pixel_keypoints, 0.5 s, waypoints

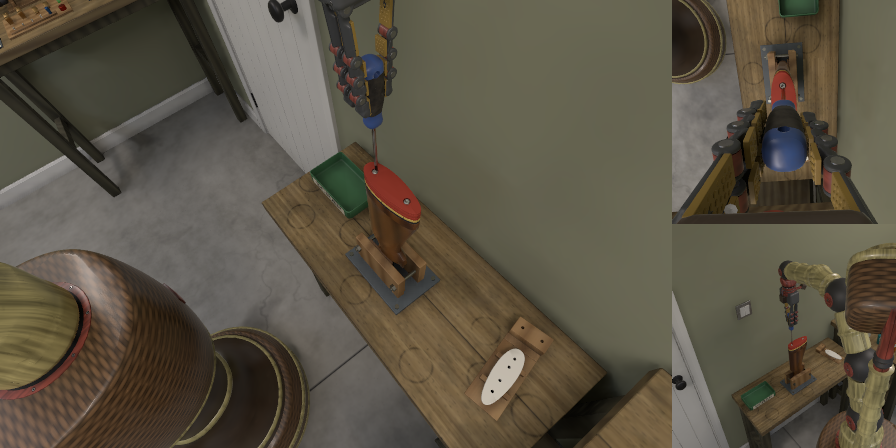R 43 -171 460, 14 50 85, 82 -54 18, 30. Base. Camera 813, -13 -50 -86

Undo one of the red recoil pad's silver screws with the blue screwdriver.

R522146498525300505537288493 B500500500
